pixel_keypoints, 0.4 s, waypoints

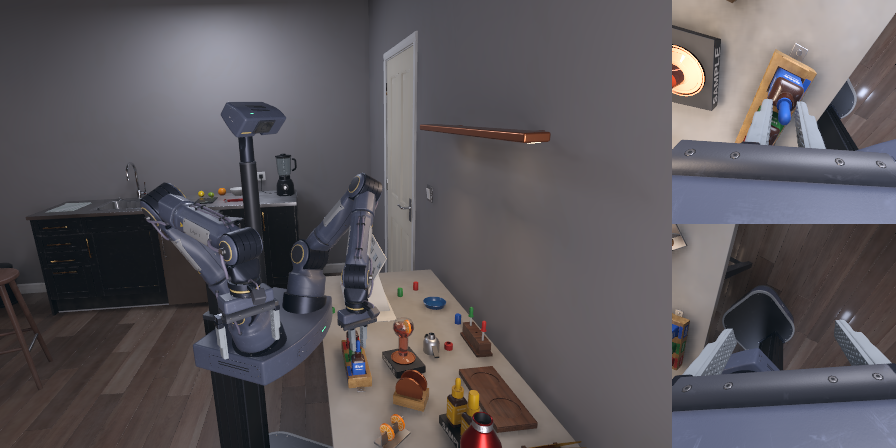R -187 261 904, 4 96 26, -81 18 -55, 110. L 68 369 1255, 4 97 26, -90 15 -42, 25. Base. Camera 808, -4 -96 -26

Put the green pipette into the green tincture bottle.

R409600500 L520605491515662491527656492 B500500500
